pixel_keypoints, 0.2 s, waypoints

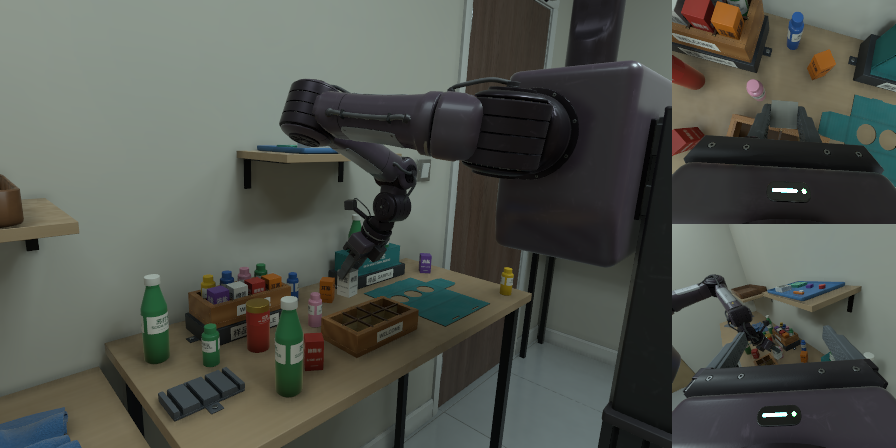R 372 -211 1129, -97 9 -22, -23 -11 97, 110. L 30 116 1012, -45 74 50, 61 -15 78, 36. Base. Camera 458, 3 -98 -20

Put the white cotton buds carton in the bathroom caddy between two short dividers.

R671381500647382500621386500 L547513451528565455515571461 B500500500
